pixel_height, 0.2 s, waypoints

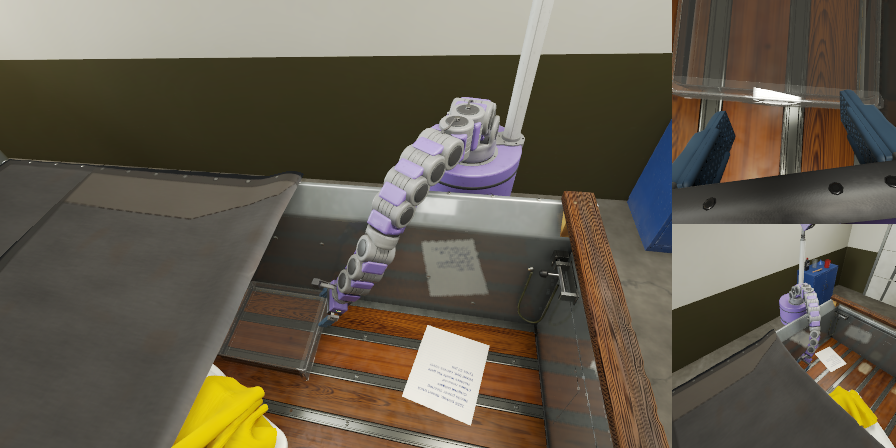R -166 1124 725, -54 83 14, 2 -15 99, 94. Base. Camera 1309, -8 71 70, 99 11 0

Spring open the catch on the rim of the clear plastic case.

R320298156507519499500 B500500501
